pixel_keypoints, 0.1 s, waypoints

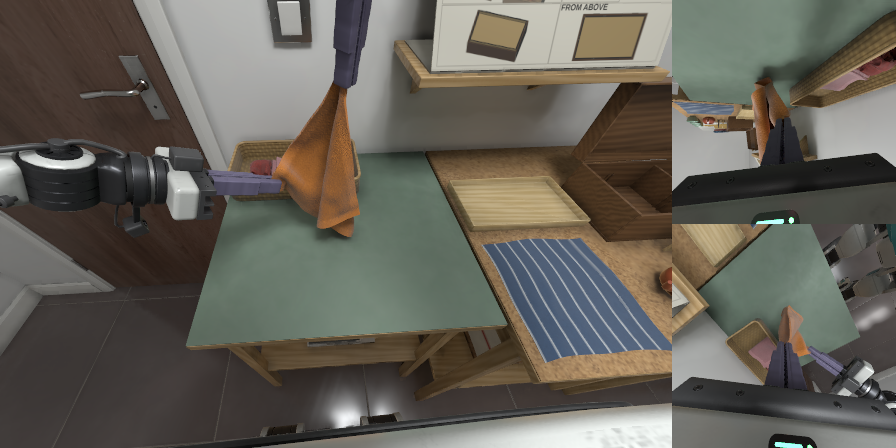R 14 -204 347, -9 58 81, -62 61 -50, 2. L -116 -71 459, 73 -8 68, -59 -58 56, 3. Base. Head -5 50. Camera 1273, 0 -64 -77

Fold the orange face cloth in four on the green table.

R540141585514289573509297581 L331382452410401463412411472 B500500500 E502499
